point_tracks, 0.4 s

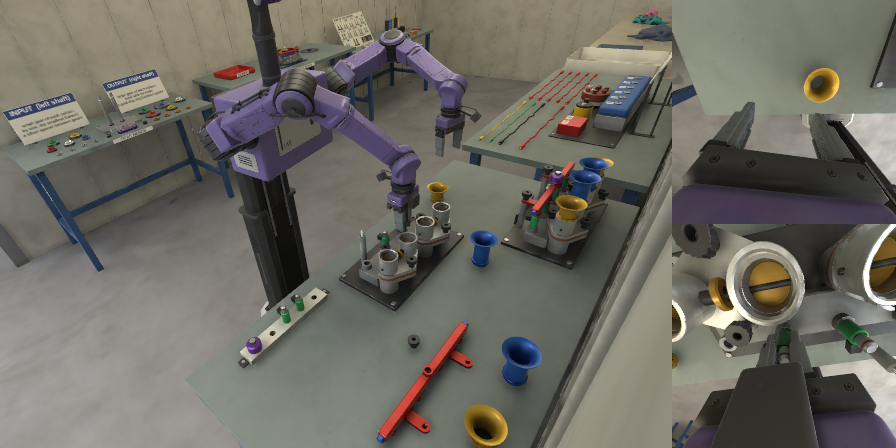R 203 0 1146, 10 81 58, -66 49 -57, 20. L 396 -266 1338, 10 80 59, -80 42 -44, 78. Base. Camera 781, -10 -80 -59
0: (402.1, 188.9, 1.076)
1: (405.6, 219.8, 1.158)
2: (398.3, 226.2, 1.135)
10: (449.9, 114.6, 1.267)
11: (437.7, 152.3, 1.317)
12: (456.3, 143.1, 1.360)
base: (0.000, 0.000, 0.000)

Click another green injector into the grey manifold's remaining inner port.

0: (402.1, 188.5, 1.075)
1: (406.7, 218.5, 1.160)
2: (397.2, 226.9, 1.131)
10: (449.9, 114.7, 1.267)
11: (437.8, 152.3, 1.317)
12: (456.3, 143.1, 1.360)
